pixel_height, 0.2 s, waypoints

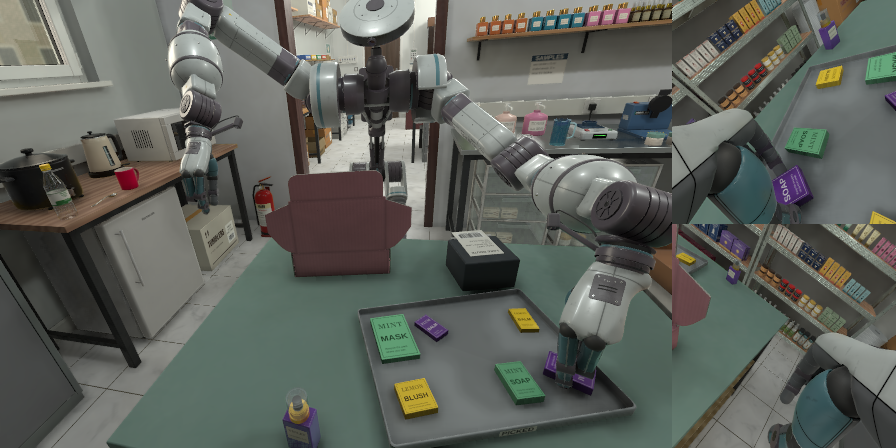R -361 309 792, 0 100 0, -10 0 -99, 16, tips 21 33 153, 23 83 155, 9 54 93. L 334 448 353, -1 100 -1, 64 1 77, 23, tips 22 -28 153, 22 -87 155, 9 -55 79. Base. Camera 479, -3 45 89, 100 7 0

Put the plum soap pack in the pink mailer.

R208202170500500500499t500500500i500500500m500500500 L564339065500500500485t501492499i501508499m500500500
